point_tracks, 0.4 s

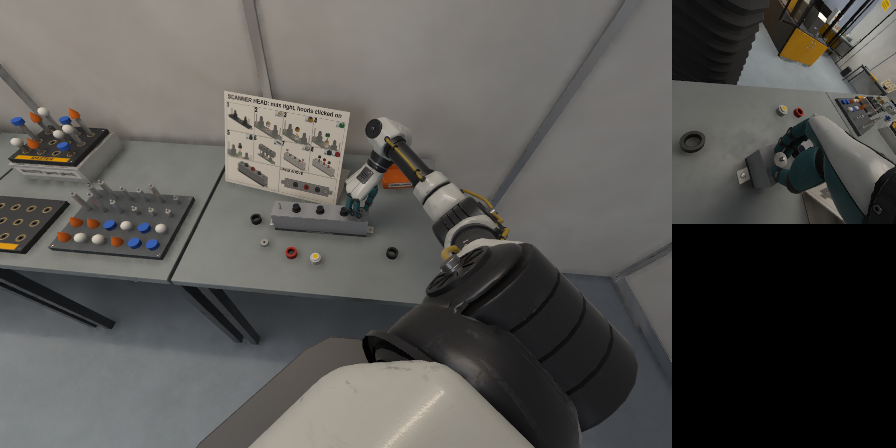R 74 -40 812, 1 60 80, -81 47 -35, 18, tips 15 29 124, 25 62 126, 6 62 126, -10 43 56, -22 42 51. Base. Head -41 53. Camera 1539, 0 -60 -80
0: (363.2, 179.5, 0.716)
1: (365.2, 206.4, 0.819)
2: (355.1, 212.4, 0.805)
3: (0.015, 0.029, 0.124)
4: (0.025, 0.062, 0.126)
5: (0.006, 0.062, 0.126)
6: (-0.010, 0.043, 0.056)
7: (-0.022, 0.042, 0.051)
base: (0.000, 0.000, 0.000)
head: (-0.719, 0.921)

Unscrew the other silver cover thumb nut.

0: (363.5, 179.0, 0.714)
1: (369.5, 209.0, 0.809)
2: (351.8, 208.6, 0.811)
3: (0.015, 0.023, 0.124)
4: (0.024, 0.071, 0.126)
5: (0.006, 0.069, 0.125)
6: (-0.010, 0.041, 0.060)
7: (-0.021, 0.040, 0.054)
base: (0.000, 0.000, -0.001)
